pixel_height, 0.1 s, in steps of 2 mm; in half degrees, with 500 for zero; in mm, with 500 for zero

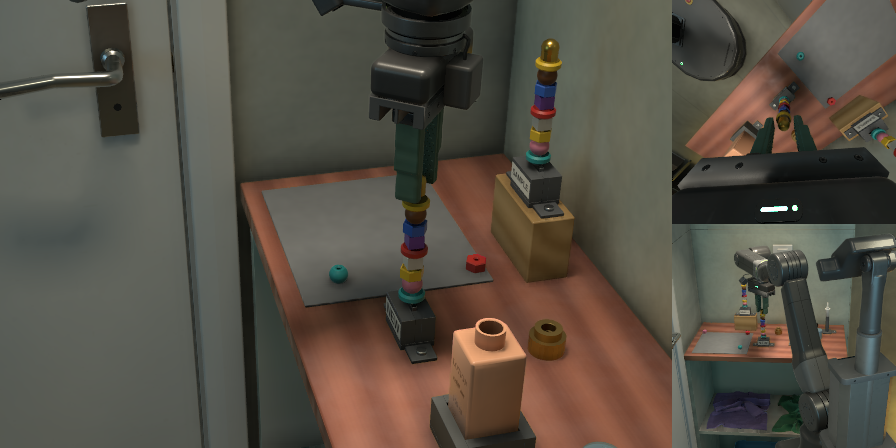R 70 446 819, -1 100 0, 42 0 91, 28. Camera 1468, 0 51 86, 100 0 0

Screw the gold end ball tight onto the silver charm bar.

R416176511501451499500
